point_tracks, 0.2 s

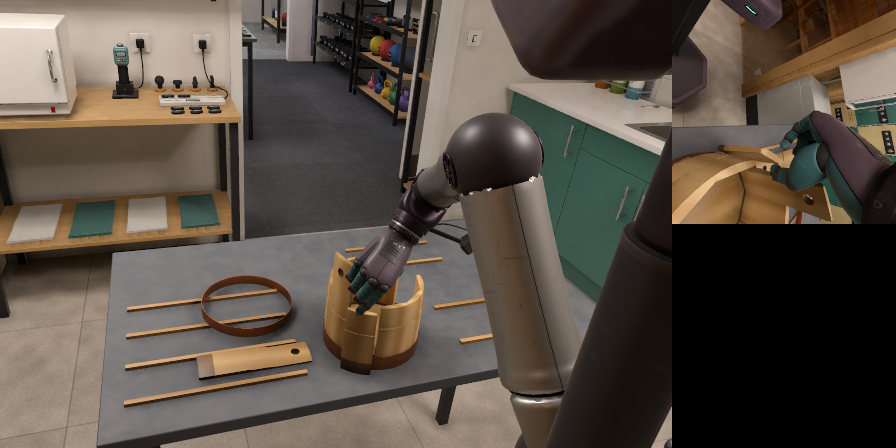R 52 140 953, -40 69 60, -42 44 -79, 16, tips 15 25 124, 15 68 126, 6 43 74, -10 40 66, -22 39 60. Base. Camera 729, 7 -88 -47
0: (395.9, 257.8, 0.881)
1: (367.8, 295.9, 0.967)
2: (360.3, 307.1, 0.939)
3: (0.015, 0.025, 0.124)
4: (0.015, 0.068, 0.126)
5: (0.006, 0.043, 0.074)
6: (-0.010, 0.040, 0.066)
7: (-0.022, 0.039, 0.060)
base: (0.000, 0.000, 0.000)

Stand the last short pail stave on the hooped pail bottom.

0: (393.7, 259.2, 0.897)
1: (365.5, 301.6, 0.974)
2: (360.9, 312.9, 0.944)
6: (-0.010, 0.040, 0.065)
7: (-0.021, 0.039, 0.060)
